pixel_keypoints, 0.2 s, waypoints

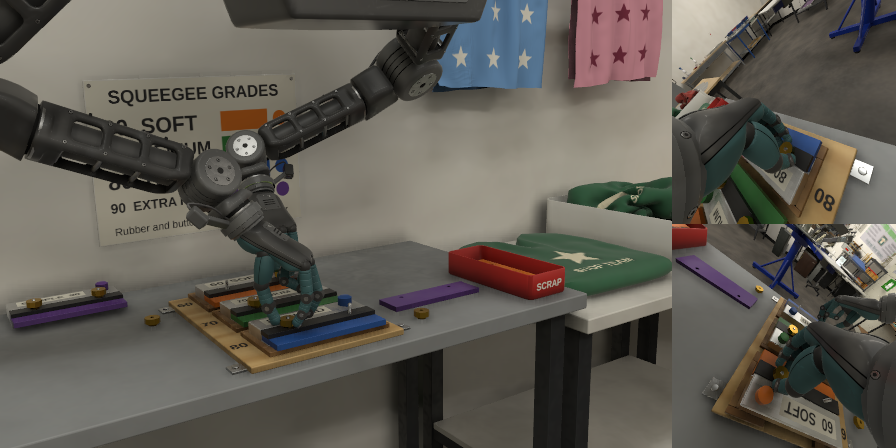R -97 80 1258, 3 98 20, 46 17 -87, 19, tips 16 29 125, 24 62 125, 6 64 125, -10 40 65. L -69 131 1012, 3 98 21, -100 1 9, 17, tips 16 -30 124, 23 -61 125, 6 -63 124, -10 -43 56. Base. Camera 1236, -3 -98 -21

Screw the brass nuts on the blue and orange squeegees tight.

R441466500443563495447567506t500511497i499495499m500496498r500500497 L448514501440636500463634503t500501499i500500500r500500500 B500500500
